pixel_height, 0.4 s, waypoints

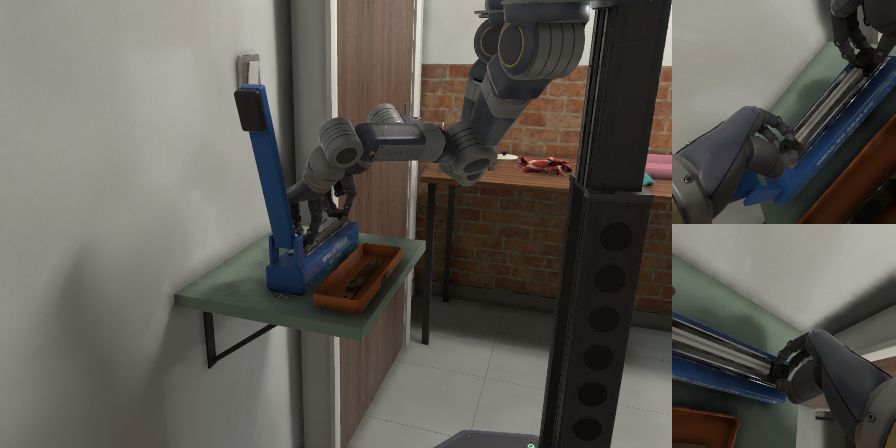R 2 389 1271, 0 100 0, -85 0 53, 15, tips 9 31 123, 25 61 125, 1 60 125, -10 41 57, -21 41 52. L -70 389 1090, 1 100 0, 77 0 -64, 12, tips 21 -33 123, 27 -61 125, 1 -59 124, -10 -41 57, -21 -41 52. Base. Camera 477, 0 31 95, 100 1 0

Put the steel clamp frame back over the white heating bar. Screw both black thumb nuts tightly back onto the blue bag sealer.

R337210088500503500486t515532486i495481492m504485493r500500500l500500499 L302236089500503500488t494463481i492524490m505517490r500498498l500500500 B500500500
